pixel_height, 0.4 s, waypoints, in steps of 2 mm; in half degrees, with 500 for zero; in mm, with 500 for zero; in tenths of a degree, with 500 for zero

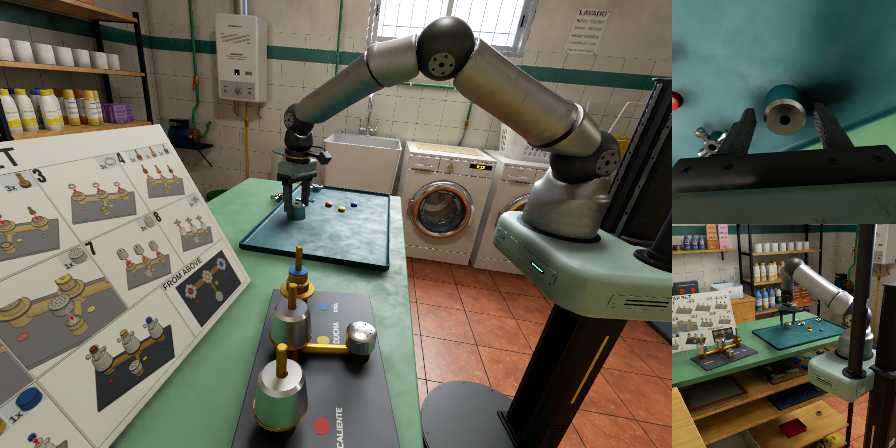R -83 299 820, 0 100 0, -53 0 -85, 63. Base. Camera 1210, 3 39 92, 100 -8 0

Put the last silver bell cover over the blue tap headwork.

R296204455500500500460 B500500500
